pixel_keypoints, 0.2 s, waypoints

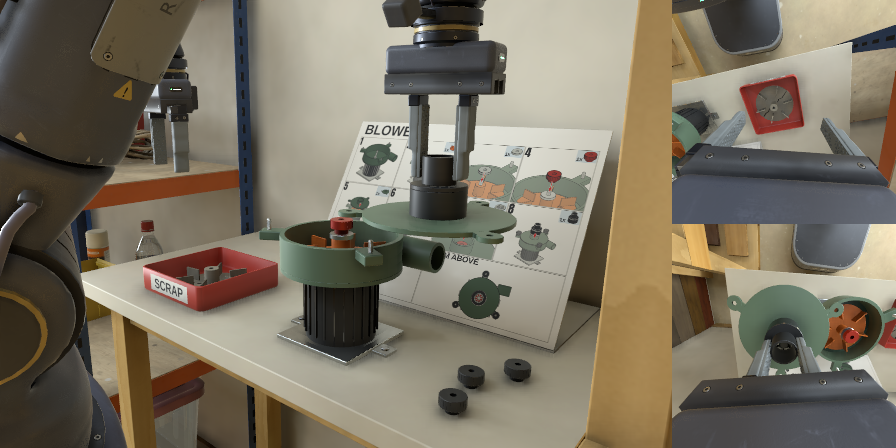R 108 -60 560, 0 97 23, -85 -12 52, 35. L -258 -99 839, 0 97 23, -53 -19 83, 110. Base. Camera 304, 0 -97 -23

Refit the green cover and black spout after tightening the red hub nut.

R575229548590403552553400541 L329285500
